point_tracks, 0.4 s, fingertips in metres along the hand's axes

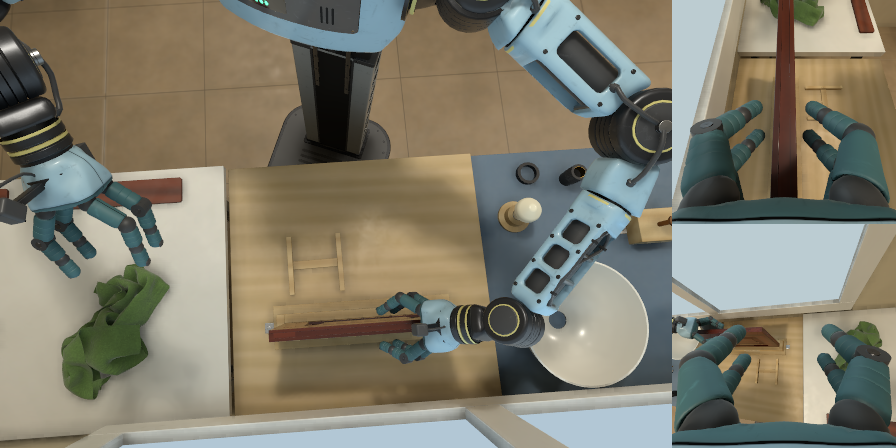R -272 35 530, 24 81 53, -97 16 20, 78, tips 19 -47 131, 19 47 131, -19 47 131, -19 -47 131. L 98 184 775, -71 19 68, -8 -98 19, 44, tips 18 30 131, 19 -30 131, -19 -30 131, -19 30 131. Base. Camera 1854, 0 -18 -98
0: (53.1, 164.6, 0.466)
1: (146.8, 245.5, 0.520)
2: (76.8, 257.4, 0.539)
3 thumb: (0.019, -0.047, 0.131)
4 index: (0.019, 0.047, 0.131)
5 middle: (-0.019, 0.047, 0.131)
6 ring: (-0.019, -0.047, 0.131)
10: (450.5, 324.0, 0.694)
11: (388.6, 308.0, 0.781)
12: (392.1, 344.7, 0.769)
13 thumb: (0.018, 0.030, 0.131)
14 index: (0.019, -0.030, 0.131)
15 middle: (-0.019, -0.030, 0.131)
16 ring: (-0.019, 0.030, 0.131)
base: (0.000, 0.000, 0.000)

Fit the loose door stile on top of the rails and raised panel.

0: (53.1, 164.6, 0.466)
1: (146.7, 245.5, 0.520)
2: (76.7, 257.4, 0.539)
4 index: (0.019, 0.048, 0.131)
10: (461.9, 324.1, 0.665)
11: (396.2, 307.3, 0.752)
12: (400.1, 345.8, 0.739)
14 index: (0.019, -0.031, 0.131)
16 ring: (-0.019, 0.031, 0.131)
